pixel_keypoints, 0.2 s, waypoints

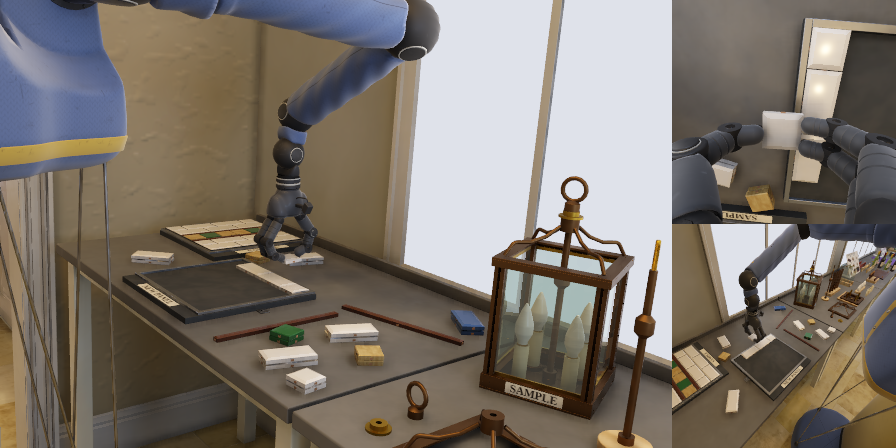R -122 84 1811, -3 97 25, -77 13 -62, 42, tips 0 -35 160, 15 29 160, -15 29 160. Base. Camera 553, 6 -97 -22

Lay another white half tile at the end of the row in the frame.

R434474515441541512426544518t500506498i500494498m500495498
